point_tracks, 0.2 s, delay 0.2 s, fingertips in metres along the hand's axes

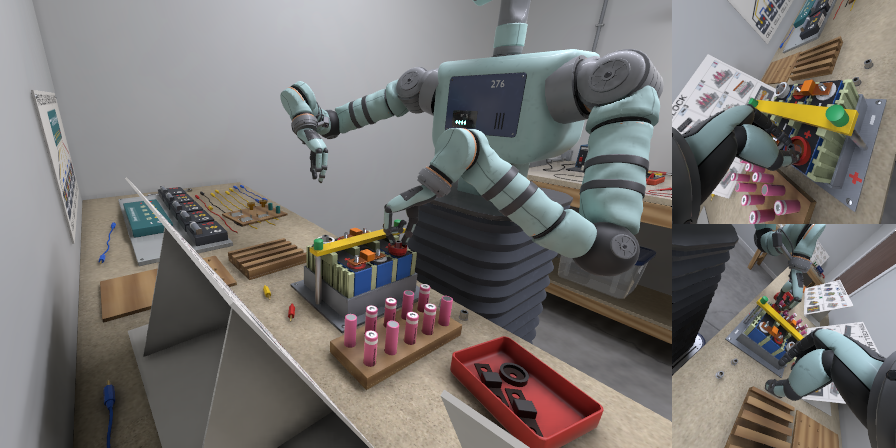R -45 -118 827, -2 94 34, 43 31 -85, 15, tips 13 20 104, 13 58 105, 5 36 62. L 124 31 665, -2 94 34, 99 -2 11, 3, tips 13 -28 105, 13 -51 105, 6 -37 62. Base. Camera 378, 2 -94 -34
0: (316.9, 125.0, 0.787)
1: (314.1, 174.2, 0.842)
2: (319.6, 176.9, 0.812)
3 thumb: (0.013, 0.020, 0.104)
4 index: (0.013, 0.058, 0.105)
5 middle: (0.005, 0.036, 0.062)
10: (402.9, 178.9, 0.623)
11: (403.2, 238.2, 0.666)
12: (391.9, 238.5, 0.663)
13 thumb: (0.013, -0.028, 0.105)
14 index: (0.013, -0.051, 0.105)
15 middle: (0.006, -0.037, 0.062)
base: (0.000, 0.000, 0.000)

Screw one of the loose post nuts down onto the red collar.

0: (317.0, 125.0, 0.786)
1: (314.2, 174.1, 0.841)
2: (319.7, 176.9, 0.812)
4 index: (0.012, 0.058, 0.105)
5 middle: (0.005, 0.036, 0.063)
10: (402.8, 179.5, 0.624)
11: (402.4, 240.1, 0.660)
12: (393.2, 237.8, 0.670)
13 thumb: (0.015, -0.044, 0.099)
14 index: (0.015, -0.036, 0.099)
15 middle: (0.006, -0.037, 0.057)
